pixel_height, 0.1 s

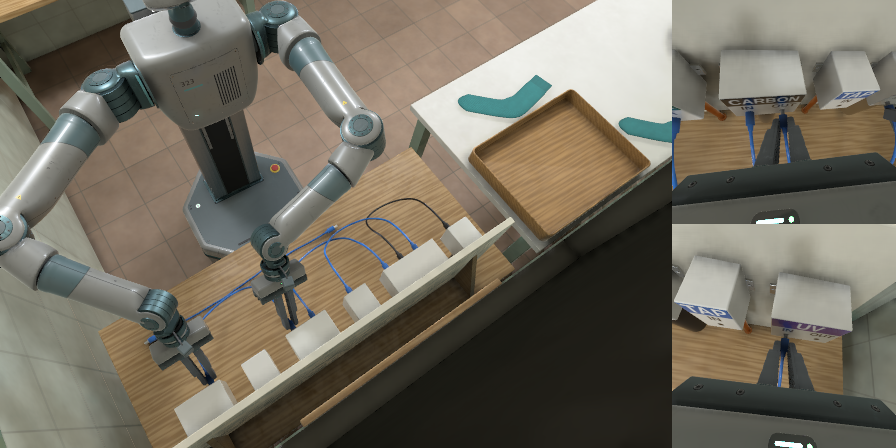R -284 1187 90, 27 85 -45, -83 -4 -56, 14. L -85 1187 226, 15 83 -54, -81 -21 -55, 14. Base. Camera 1396, 3 92 39, 100 -3 0

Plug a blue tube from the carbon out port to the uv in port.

R210381210500500500486 L292326209500500500486 B500500500
